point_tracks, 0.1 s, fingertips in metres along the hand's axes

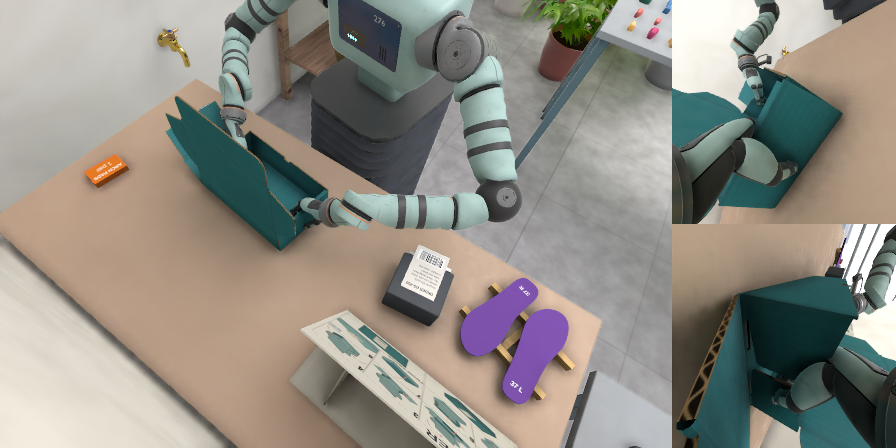R -296 -154 1010, -63 76 18, 71 65 -27, 0, tips 8 29 104, 17 39 104, 6 39 103. L -78 0 950, -33 57 76, 73 66 -17, 4, tips 13 -34 103, 17 -50 105, 4 -51 104. Base. Camera 1645, 6 -51 -86
0: (248.9, 127.6, 0.988)
1: (219.7, 162.0, 1.012)
2: (224.6, 166.6, 1.007)
3 thumb: (0.008, 0.029, 0.104)
4 index: (0.017, 0.039, 0.104)
5 middle: (0.006, 0.039, 0.103)
10: (317.8, 192.7, 0.859)
11: (306.7, 226.3, 0.948)
12: (299.8, 219.9, 0.952)
13 thumb: (0.013, -0.034, 0.103)
14 index: (0.017, -0.050, 0.105)
15 middle: (0.004, -0.051, 0.104)
base: (0.000, 0.000, 0.000)

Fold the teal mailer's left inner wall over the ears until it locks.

0: (248.9, 128.4, 0.990)
1: (219.7, 162.7, 1.014)
2: (224.5, 167.3, 1.009)
3 thumb: (0.013, 0.060, 0.089)
4 index: (0.016, 0.021, 0.094)
5 middle: (0.004, 0.034, 0.099)
10: (317.3, 195.4, 0.871)
11: (306.0, 227.9, 0.960)
12: (300.1, 222.4, 0.963)
13 thumb: (0.015, -0.049, 0.096)
14 index: (0.017, -0.040, 0.101)
15 middle: (0.004, -0.047, 0.103)
